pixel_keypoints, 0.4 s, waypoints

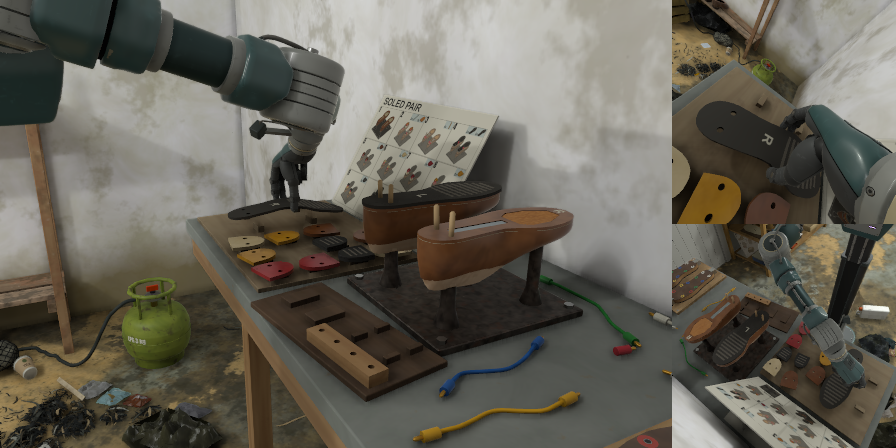R -104 -50 1217, 0 95 32, -44 -29 85, 67, tips 15 7 124, 24 86 125, 6 90 125, -9 41 59, -21 40 54. Base. Camera 1226, 0 -95 -32

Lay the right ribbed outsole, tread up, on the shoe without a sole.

R465326438473423444459411436t501506500i500496500m500497500r499501499l500501498 B500500500
